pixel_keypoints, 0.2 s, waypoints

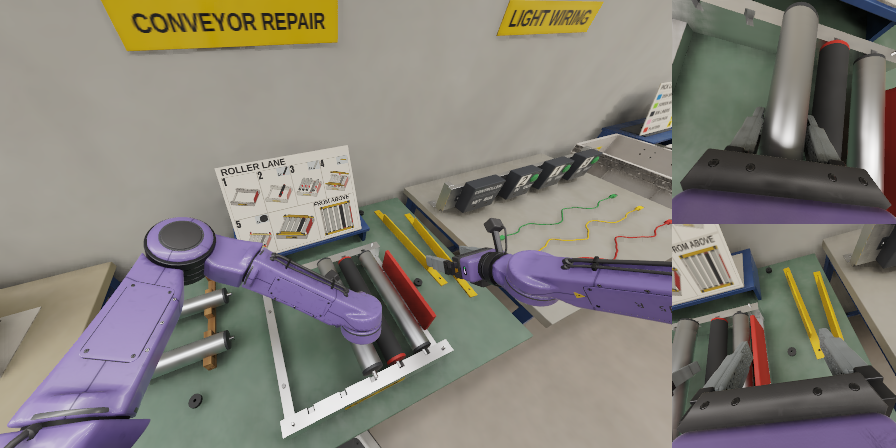R 294 85 589, -23 -4 97, 95 -21 22, 94. L 17 223 634, -15 21 97, 92 -32 21, 54. Base. Camera 684, 0 -72 -69

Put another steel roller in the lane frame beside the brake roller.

R650562497591555498628539497 L514629513514613507496624515 B500500500
